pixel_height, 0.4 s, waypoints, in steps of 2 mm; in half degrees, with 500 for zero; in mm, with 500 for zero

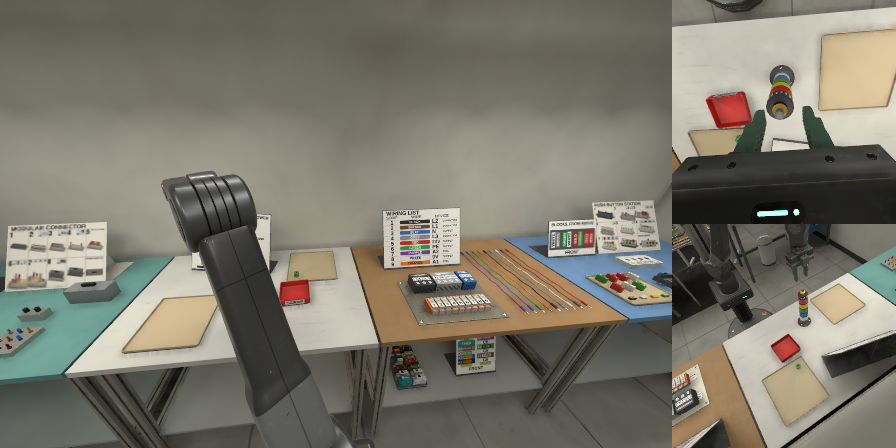R -373 404 625, 0 100 0, -99 0 -12, 44. Camera 1528, 0 44 90, 100 0 0

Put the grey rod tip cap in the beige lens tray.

R226246564500500500500
